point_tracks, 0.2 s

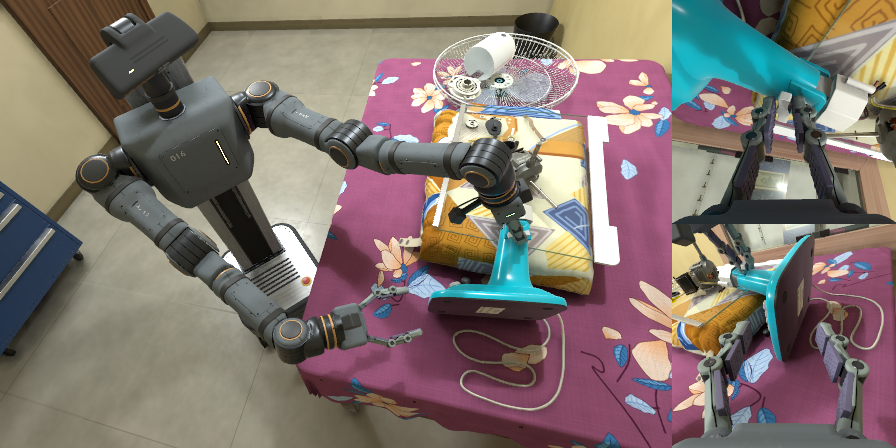R 140 174 700, 96 -18 19, 24 91 -34, 70. L 377 17 739, 56 52 65, -7 -75 66, 17. Camera 828, -13 -57 -81
0: (347.8, 325.7, 0.677)
1: (399.2, 289.0, 0.715)
2: (413.2, 334.3, 0.684)
10: (501.1, 198.6, 0.661)
11: (512.3, 224.3, 0.751)
12: (519.5, 238.0, 0.726)

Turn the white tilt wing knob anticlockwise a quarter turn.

0: (347.5, 325.7, 0.677)
1: (398.9, 289.0, 0.715)
2: (413.0, 334.3, 0.684)
10: (500.9, 197.9, 0.661)
11: (512.6, 225.4, 0.749)
12: (519.4, 236.3, 0.727)
